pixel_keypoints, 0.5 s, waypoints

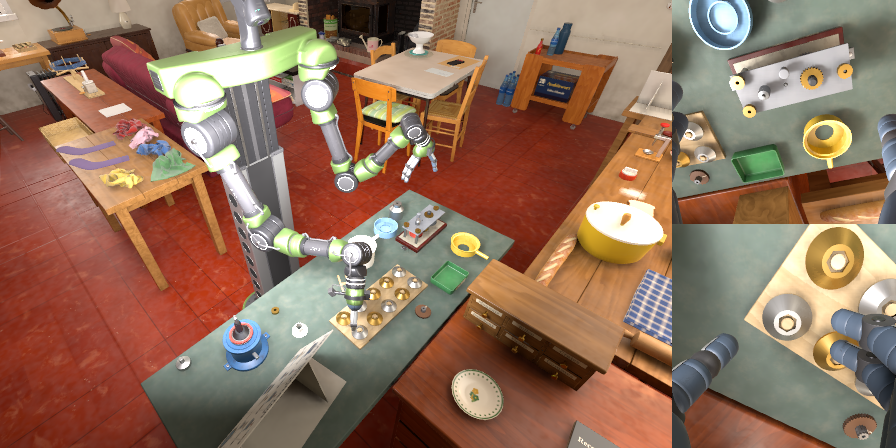R 60 304 1155, 1 75 66, 8 -66 74, 63, tips 0 -40 146, 12 39 146, -12 39 146. L 350 -211 1449, 3 75 66, 91 -29 29, 126, tips 0 75 145, 12 -74 147, -12 -74 147. Base. Camera 1875, -3 -75 -66

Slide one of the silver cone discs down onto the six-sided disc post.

R524618536524668531523632536t500499500i500500500m500500500 B500500500
